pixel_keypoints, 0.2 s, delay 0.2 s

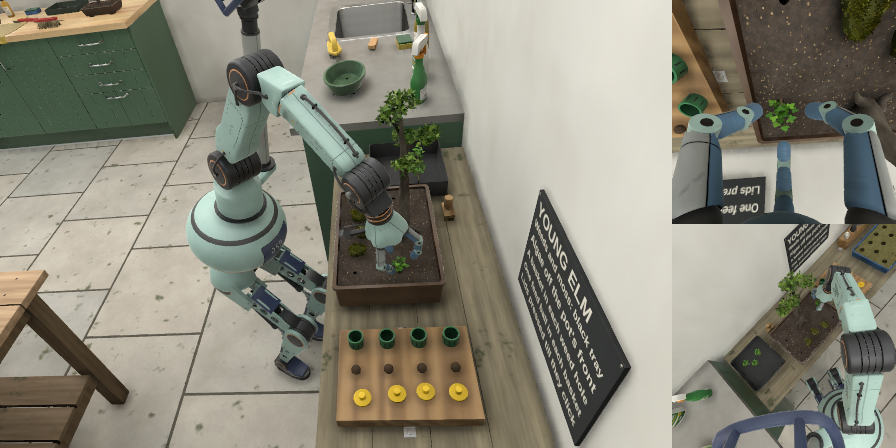R 146 78 1031, 35 64 68, 49 -75 45, 56, tips 0 -36 147, 31 18 147, -31 18 146. Base. Camera 911, -12 -73 -68

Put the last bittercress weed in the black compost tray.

R548515523555580522567543521t500501500i500500500m500500500
